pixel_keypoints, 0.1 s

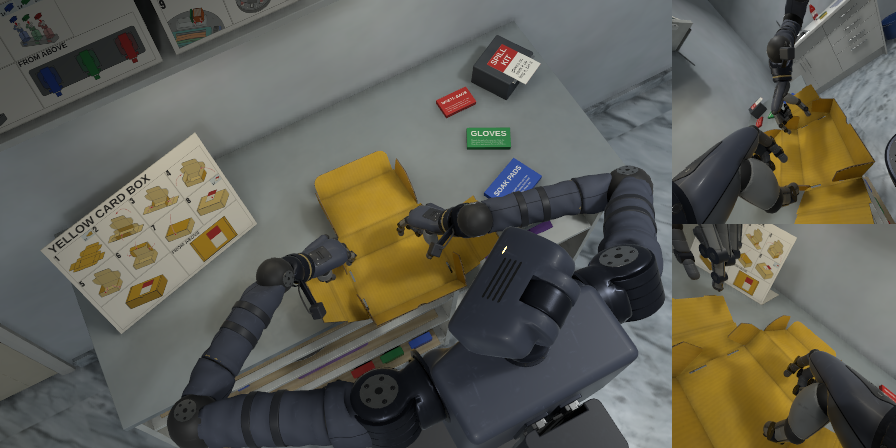R 183 43 1706, -8 55 83, -73 -60 33, 47, tips 15 5 124, 15 89 126, 6 43 74, -9 40 66, -21 39 59. L 10 97 1604, 20 28 94, -76 65 -4, 19, tips 15 -23 124, 15 -70 125, 6 -43 74, -10 -40 66, -21 -39 59. Base. Camera 2530, -9 -41 -91

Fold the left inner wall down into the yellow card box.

R588493480589548484567513484t500499500i500500500m500500500r500500499l500500500 L496529511497561509509549510t500498500i500502500m500500500r500500500l500500500 B500500500
